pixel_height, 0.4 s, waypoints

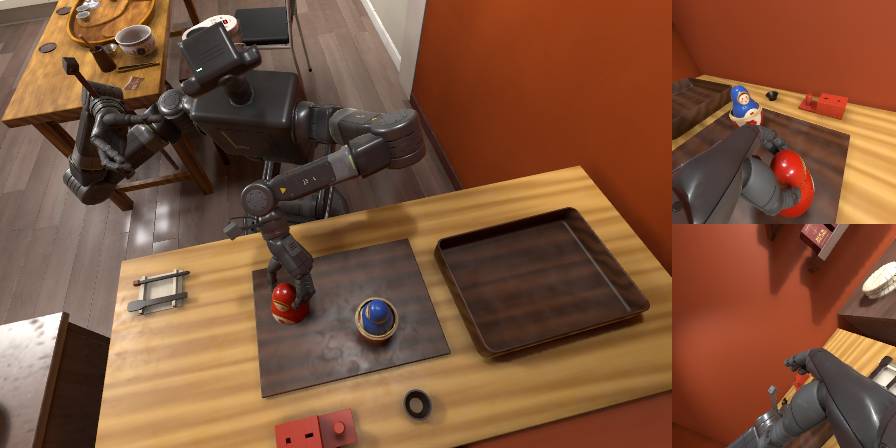R -411 450 491, 95 -6 -32, -32 5 -95, 96, tips 15 -12 123, 21 106 124, 4 106 125, -13 107 122, -28 104 102. L -149 708 265, -26 87 -43, -86 0 51, 50, tips 15 -15 124, 24 -79 125, 5 -80 125, -10 -40 60, -21 -39 54. Base. Camera 795, -4 85 53, 100 5 0

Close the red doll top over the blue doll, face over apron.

R138139345 L285289115500506500485t502468492i498518497m501517496r500499497l500499497 B500500500
